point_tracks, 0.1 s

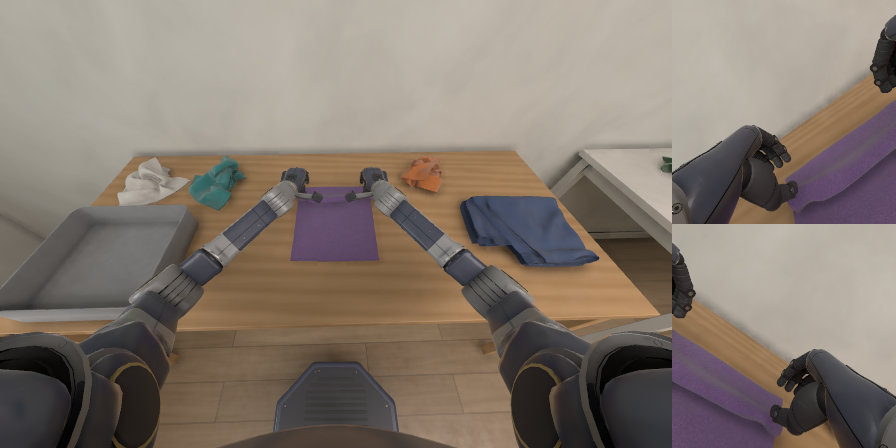R 101 -135 810, -11 17 98, -5 -99 16, 26, tips 14 26 124, 21 67 125, 4 67 125, -13 67 122, -28 69 109. L -113 -134 810, 11 17 98, -6 99 -16, 26, tips 14 -26 125, 21 -67 125, 4 -67 125, -13 -67 122, -28 -70 109. Base. Head 0 52. Camera 1426, 0 -62 -79
0: (372.2, 172.7, 0.692)
1: (363.5, 191.8, 0.806)
2: (362.6, 179.5, 0.814)
3: (0.014, 0.026, 0.124)
4: (0.021, 0.067, 0.125)
5: (0.004, 0.067, 0.125)
6: (-0.013, 0.067, 0.122)
7: (-0.028, 0.069, 0.109)
10: (294.3, 173.1, 0.692)
11: (303.3, 192.1, 0.806)
12: (304.4, 179.8, 0.814)
13: (0.014, -0.026, 0.125)
14: (0.021, -0.067, 0.125)
15: (0.004, -0.067, 0.125)
16: (-0.013, -0.067, 0.122)
17: (-0.028, -0.070, 0.109)
base: (0.000, 0.000, 0.000)
head: (-0.002, 0.902)

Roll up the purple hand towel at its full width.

0: (372.8, 164.1, 0.672)
1: (364.2, 187.2, 0.783)
2: (362.8, 172.8, 0.795)
3: (0.015, 0.022, 0.124)
4: (0.021, 0.071, 0.125)
5: (0.004, 0.071, 0.125)
6: (-0.013, 0.072, 0.122)
7: (-0.027, 0.074, 0.109)
10: (293.4, 164.4, 0.672)
11: (302.4, 187.5, 0.783)
12: (303.8, 173.1, 0.794)
13: (0.015, -0.022, 0.125)
14: (0.021, -0.071, 0.125)
15: (0.004, -0.071, 0.125)
16: (-0.012, -0.072, 0.121)
17: (-0.028, -0.074, 0.109)
head: (0.000, 0.902)
